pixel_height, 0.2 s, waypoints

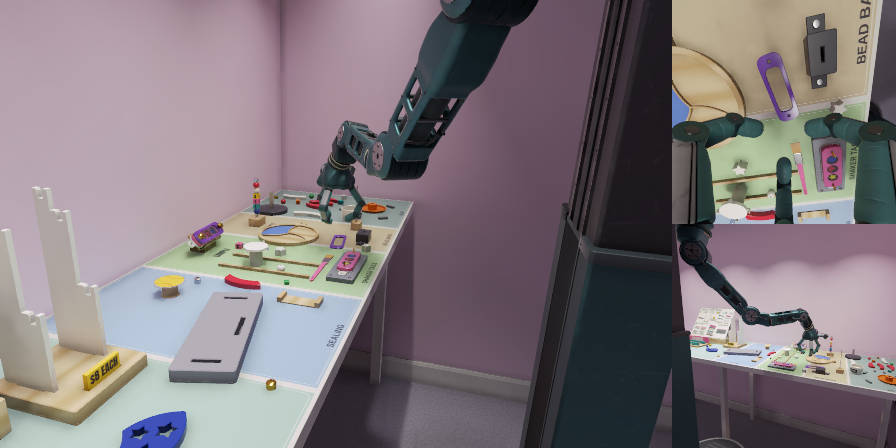R 7 353 1165, 0 100 0, 55 0 -83, 51, tips 0 -34 138, 29 17 139, -29 17 138. Base. Camera 428, 1 30 95, 100 -3 0

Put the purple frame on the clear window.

R334227055500500500501t500500499i500500500m500500500
